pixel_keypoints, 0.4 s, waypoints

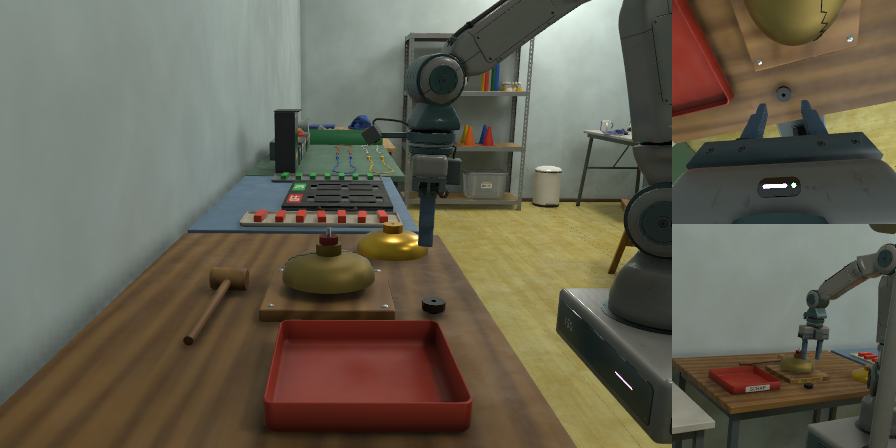R 135 14 873, -2 97 23, 15 -23 96, 48. Camera 338, 0 -97 -23

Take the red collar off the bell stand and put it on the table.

R531364528526488528530475526
